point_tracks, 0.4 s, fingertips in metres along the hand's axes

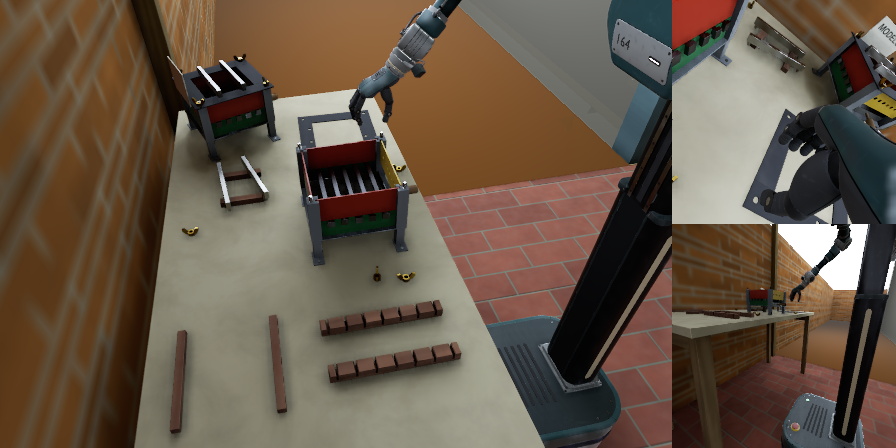R 99 -286 1296, 1 75 67, -99 11 -11, 55, tips 15 12 124, 21 82 125, 4 82 125, -13 83 122, -28 85 109. Base. Camera 1594, -4 -73 -68
0: (373.6, 76.1, 1.216)
1: (384.9, 116.9, 1.300)
2: (357.9, 119.1, 1.292)
3 thumb: (0.015, 0.012, 0.124)
4 index: (0.021, 0.082, 0.125)
5 middle: (0.004, 0.082, 0.125)
6 ring: (-0.013, 0.083, 0.122)
7 little: (-0.028, 0.085, 0.109)
base: (0.000, 0.000, 0.000)

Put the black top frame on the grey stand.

0: (369.5, 77.2, 1.275)
1: (381.6, 115.9, 1.358)
2: (355.4, 118.4, 1.352)
3 thumb: (0.015, 0.011, 0.124)
6 ring: (-0.013, 0.084, 0.122)
7 little: (-0.027, 0.085, 0.109)
